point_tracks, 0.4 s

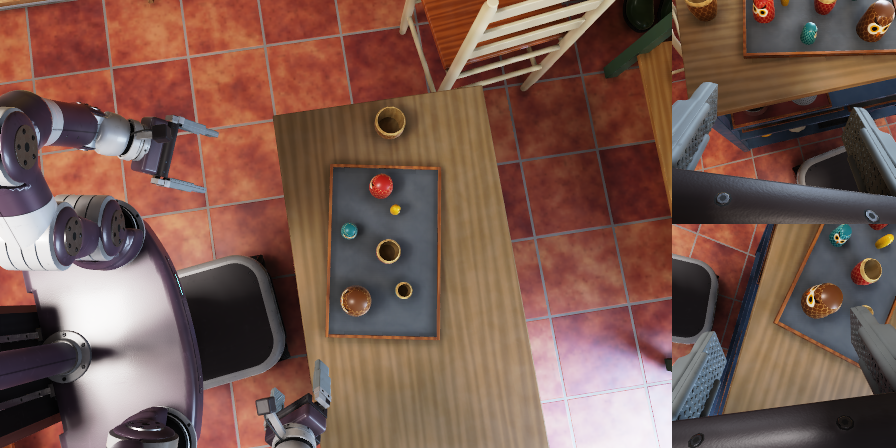R -65 285 1090, 1 -47 88, 77 -56 -31, 94. L -244 -116 1123, 71 18 68, -21 98 -3, 94. Base. Camera 1416, 1 -11 -99
0: (294.1, 434.8, 0.985)
1: (274.7, 397.5, 1.108)
2: (322.8, 366.8, 1.073)
10: (141.5, 142.6, 1.042)
11: (195.3, 190.2, 1.122)
12: (208.9, 129.8, 1.125)
base: (0.000, 0.000, 0.000)

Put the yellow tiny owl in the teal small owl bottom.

0: (293.7, 442.9, 0.984)
1: (274.4, 404.2, 1.107)
2: (322.5, 374.0, 1.072)
10: (140.1, 149.5, 1.037)
11: (194.3, 196.4, 1.117)
12: (207.9, 135.7, 1.119)
base: (0.004, 0.006, -0.012)
